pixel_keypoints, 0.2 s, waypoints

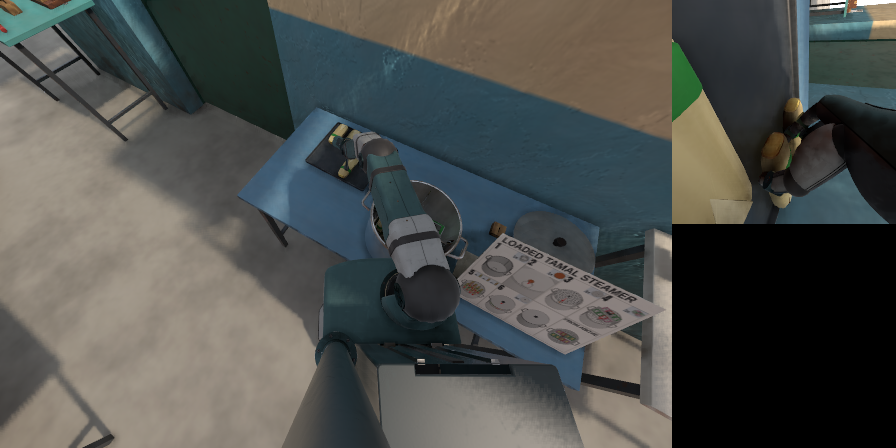R 50 -397 1127, 42 -23 88, -81 -54 24, 26, tips 15 18 124, 16 74 125, 6 44 69. Base. Head 0 66. Camera 890, 0 -41 -91

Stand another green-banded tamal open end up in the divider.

R499376494512381496506377493t500506499i500495499m500500498 B500500500
